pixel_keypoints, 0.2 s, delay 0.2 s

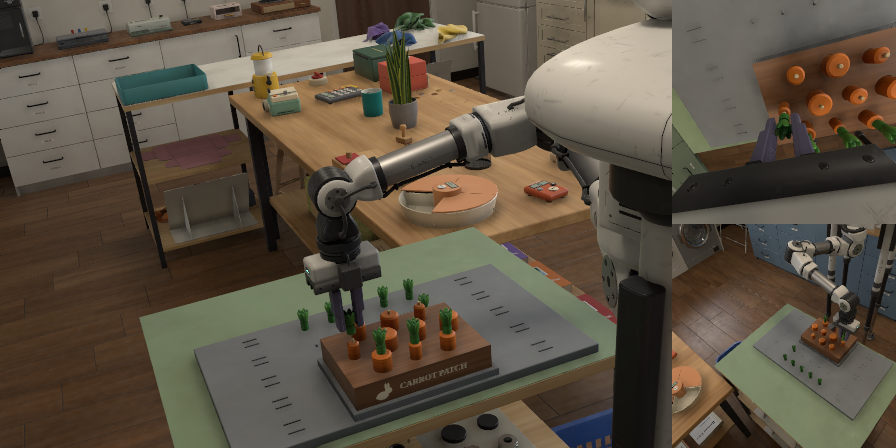R 22 155 1261, 12 91 40, 93 -24 27, 20. Base. Camera 784, -12 -91 -39

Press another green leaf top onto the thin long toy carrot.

R504555504504657505523649503 B500500500
